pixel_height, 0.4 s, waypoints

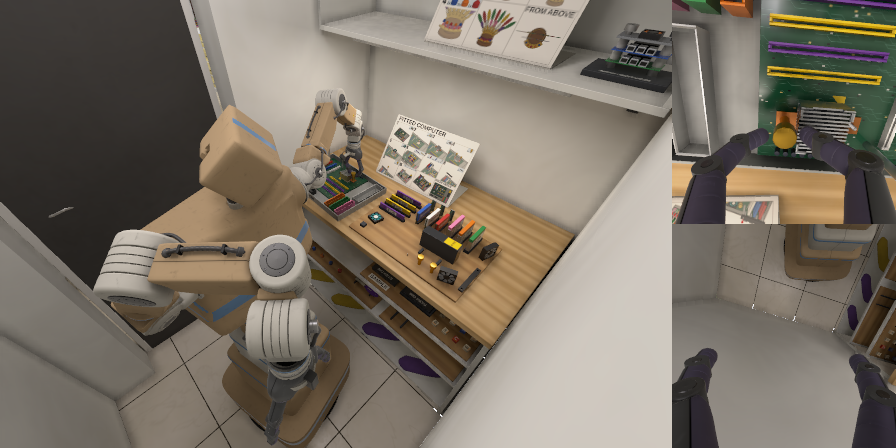R -74 574 172, 0 100 0, 54 0 84, 126, tips 0 -74 146, 0 74 147. L 63 881 1246, 0 100 0, -73 0 69, 29, tips 0 23 146, 0 -23 147. Base. Camera 953, -2 70 71, 100 3 0

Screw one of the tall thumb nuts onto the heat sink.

R300392380500500500500 L353172072500489500498t500498500i500502500 B500500499
